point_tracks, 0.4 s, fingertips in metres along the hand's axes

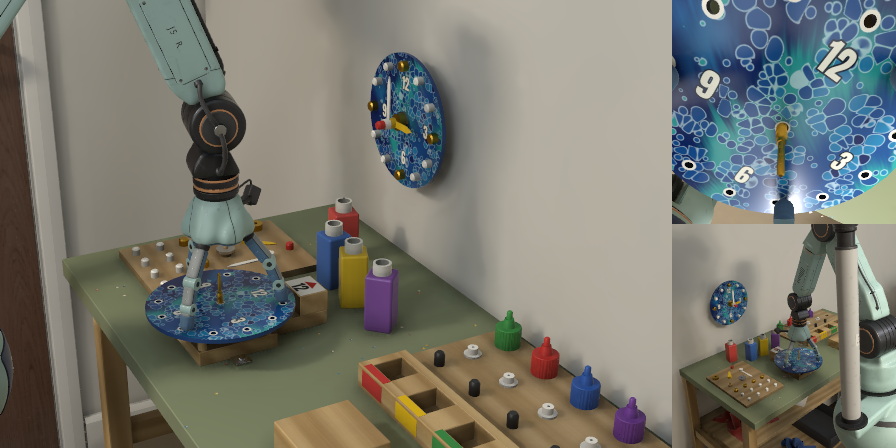R -157 96 1524, 0 91 41, 55 34 -76, 142, tips 0 -82 146, 71 42 146, -71 41 146. Base. Camera 779, 1 -91 -41
0: (216.3, 212.8, 1.476)
1: (192.5, 271.5, 1.586)
2: (249.3, 317.8, 1.463)
3 thumb: (0.000, -0.082, 0.146)
4 index: (0.071, 0.042, 0.146)
5 middle: (-0.071, 0.041, 0.146)
base: (0.000, 0.000, 0.000)

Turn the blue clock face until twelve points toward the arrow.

0: (216.2, 211.3, 1.475)
1: (192.8, 269.9, 1.586)
2: (248.7, 316.4, 1.462)
3 thumb: (0.000, -0.081, 0.147)
4 index: (0.071, 0.041, 0.146)
5 middle: (-0.070, 0.041, 0.146)
